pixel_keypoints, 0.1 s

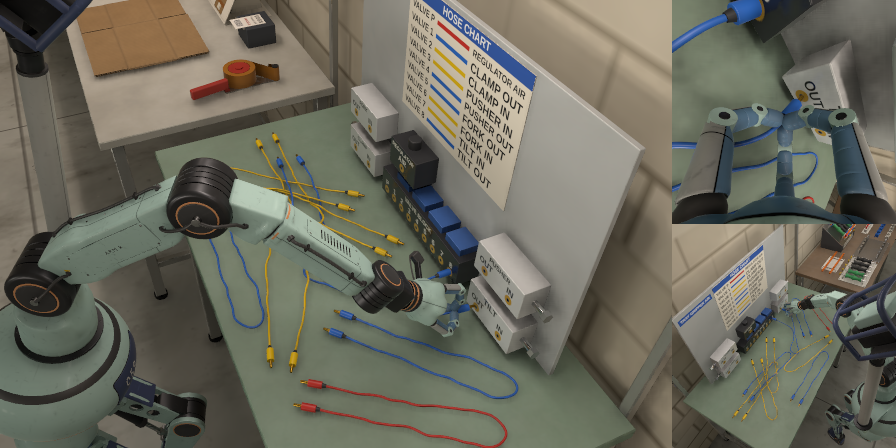R 246 178 1332, 69 26 68, 66 18 -73, 2, tips 0 -9 133, 5 4 130, -9 7 133. Base. Camera 1105, 0 -72 -70

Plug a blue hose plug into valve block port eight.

R585614502616627500622631503t500505497i498498499m507495495
